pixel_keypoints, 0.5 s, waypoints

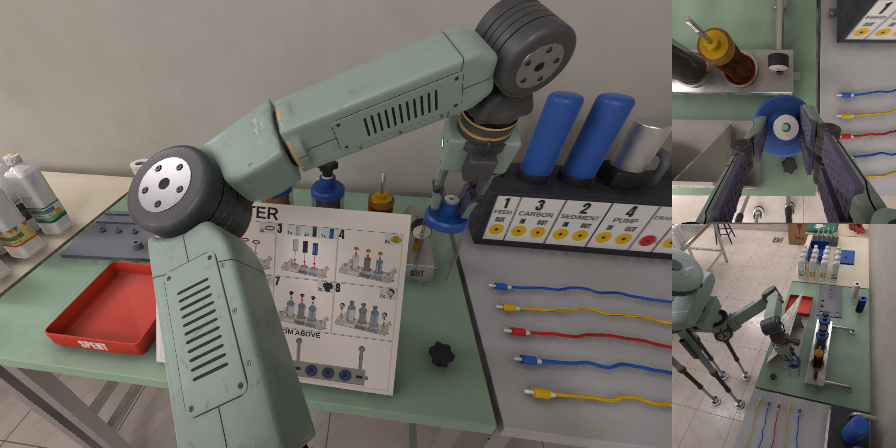R 187 -39 510, 4 54 84, 99 8 -10, 33. Base. Camera 544, 0 -79 -61

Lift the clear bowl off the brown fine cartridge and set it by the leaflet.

R622463619591522595615526597
